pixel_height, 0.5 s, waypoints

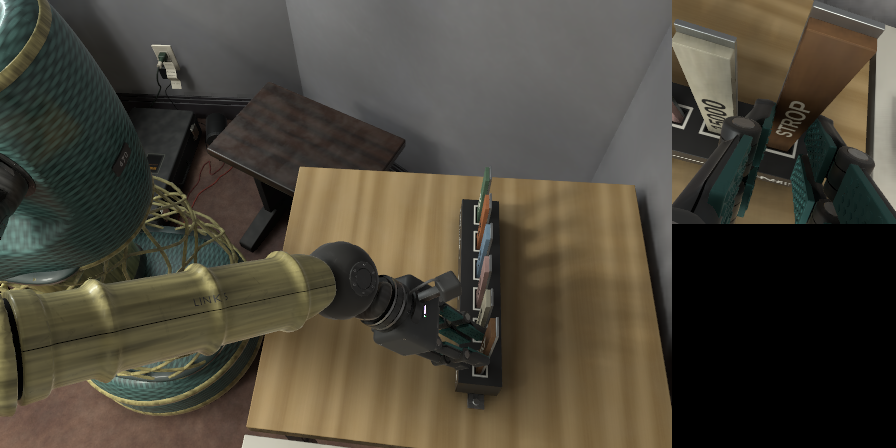R 109 738 255, 67 74 -9, -14 0 -99, 24. Camera 850, -7 85 52, 100 9 0

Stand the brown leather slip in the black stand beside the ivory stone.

R463352086500500500476
